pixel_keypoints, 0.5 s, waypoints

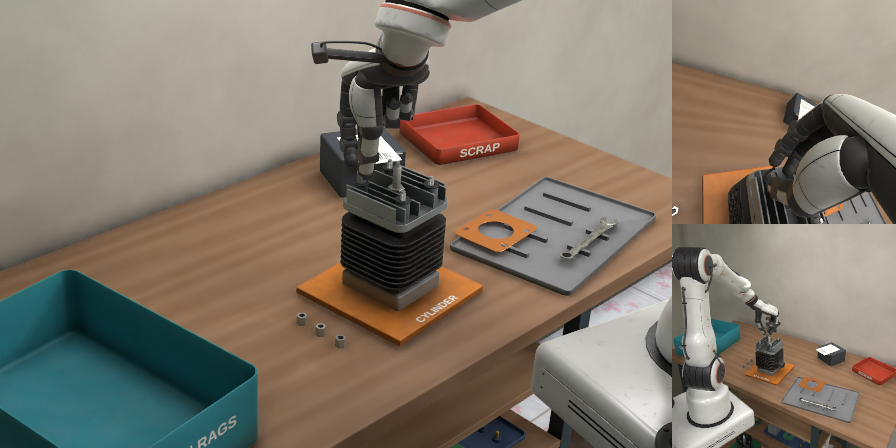R 37 -90 1554, -4 87 48, -19 -48 85, 12, tips 21 50 176, 34 84 178, 8 82 177, -14 60 85, -31 58 77. Base. Camera 904, 2 -87 -49

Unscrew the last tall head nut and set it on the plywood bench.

R528281501515407503533396499t500499500i500500500m500502501r500497508l501498506 B501500500
